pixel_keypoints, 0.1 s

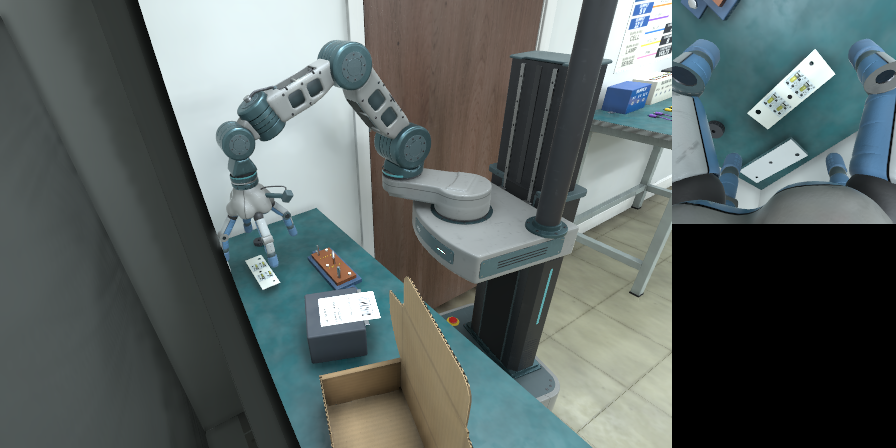R -187 46 921, 9 85 52, -86 33 -39, 157, tips 0 -88 158, 89 0 157, 0 88 157, -88 0 157. Base. Camera 1405, -9 -85 -52

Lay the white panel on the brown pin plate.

R413467503i500500500m500500500r501500500 B500500500
